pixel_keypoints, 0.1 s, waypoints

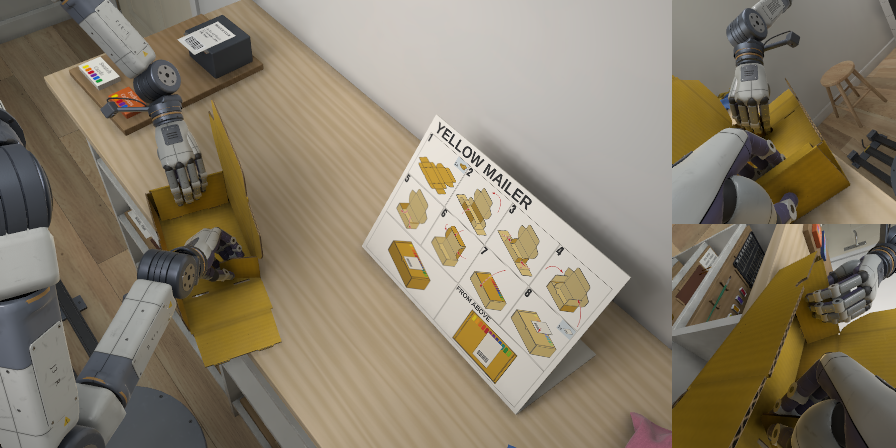R -202 84 1260, 51 40 76, -30 -75 59, 0, tips 14 35 123, 21 48 125, 4 45 124, -11 44 120, -27 48 109. L -310 -62 1361, 10 82 57, -34 -51 79, 16, tips 16 -41 120, 22 -72 125, 4 -73 124, -12 -72 122, -28 -71 109. Base. Camera 1907, 0 -64 -77

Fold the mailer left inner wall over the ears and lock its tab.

R346531502392573503390561503t505538480i497477488m501491494r500499499l501500500 L332379501345453499346461508t503475488i499521494m500508497r500506498l500500500 B500501500
